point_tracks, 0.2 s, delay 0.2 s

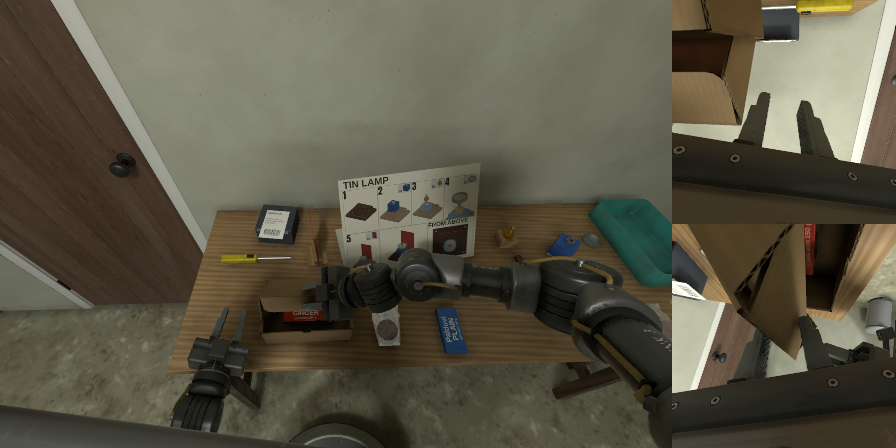R -66 172 702, -70 25 67, 5 95 -31, 32. L -237 212 691, 6 -68 73, -96 -23 -13, 30. Base. Head 6 50. Camera 810, 0 -64 -77
0: (343.8, 290.8, 0.622)
1: (307.0, 284.5, 0.710)
2: (307.5, 307.2, 0.694)
10: (214.5, 367.9, 0.603)
11: (222.0, 312.4, 0.687)
12: (243.9, 316.5, 0.694)
base: (0.000, 0.000, 0.000)
head: (0.105, 0.874)

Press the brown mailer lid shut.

0: (345.1, 316.2, 0.631)
1: (308.5, 297.5, 0.717)
2: (309.1, 319.2, 0.714)
10: (219.7, 316.0, 0.670)
11: (238.2, 269.1, 0.747)
12: (253.7, 280.9, 0.763)
head: (0.102, 0.874)
